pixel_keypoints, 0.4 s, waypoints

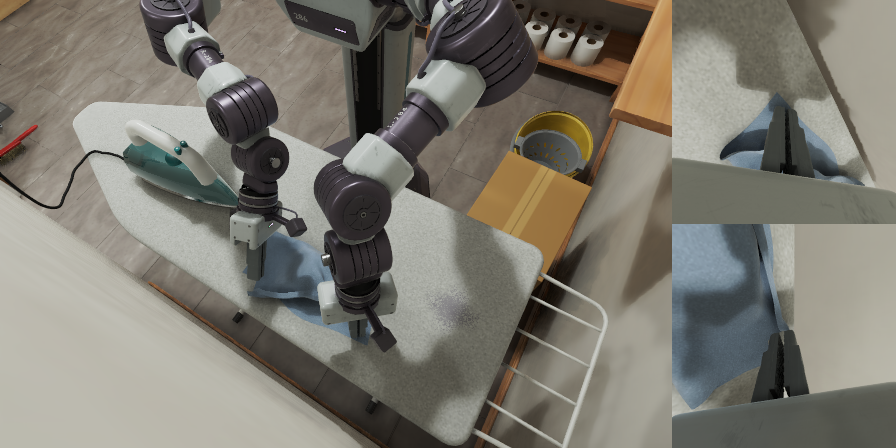R -145 100 711, -11 92 38, -26 34 -90, 4. L 36 185 668, 4 67 75, -98 15 -9, 2. Camera 1567, -9 -47 -88

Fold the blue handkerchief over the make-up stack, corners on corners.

R427501534428584534422595528 L520605500511663500527658500
